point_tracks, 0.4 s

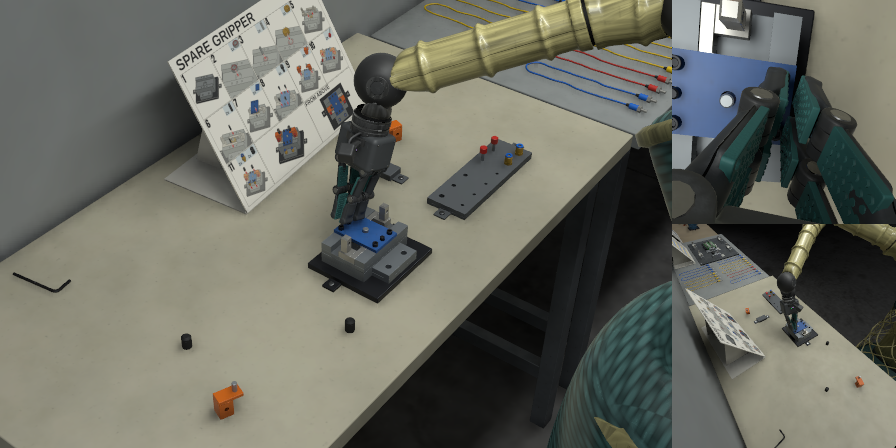R 22 -24 1750, -21 87 44, -69 -45 56, 8. Base. Camera 1164, 0 -78 -63
0: (364.6, 143.4, 1.697)
1: (354.2, 212.3, 1.743)
2: (342.5, 204.8, 1.758)
base: (0.000, 0.000, 0.000)

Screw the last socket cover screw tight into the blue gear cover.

0: (367.9, 147.0, 1.688)
1: (346.9, 209.0, 1.748)
2: (345.0, 201.8, 1.764)
